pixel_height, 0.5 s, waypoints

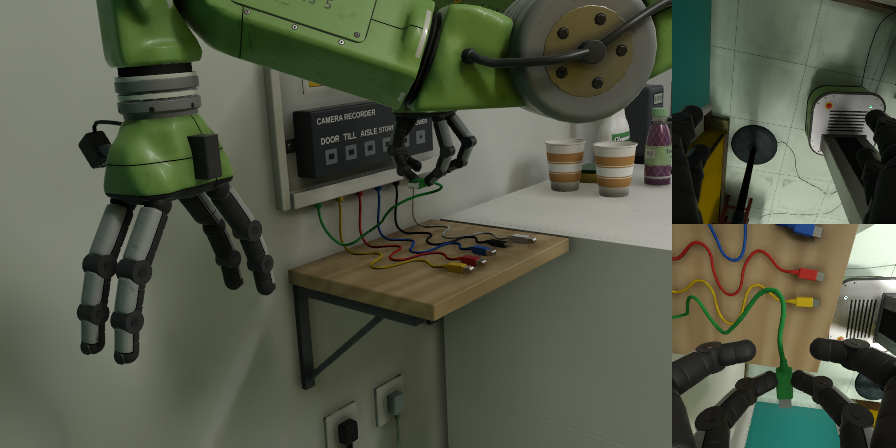R 125 195 1068, -1 100 0, 83 1 -56, 38, tips 18 -27 131, 18 27 131, -18 13 145, -18 -13 145. L -131 186 526, 0 100 0, 56 0 83, 126, tips 18 74 147, 18 -74 147, -18 -74 147, -18 74 147. Base. Camera 353, -2 24 97, 100 7 0

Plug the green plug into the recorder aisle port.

R423135210499620499499t500500499i500500500m500482493r500517493 L185305167 B500500500
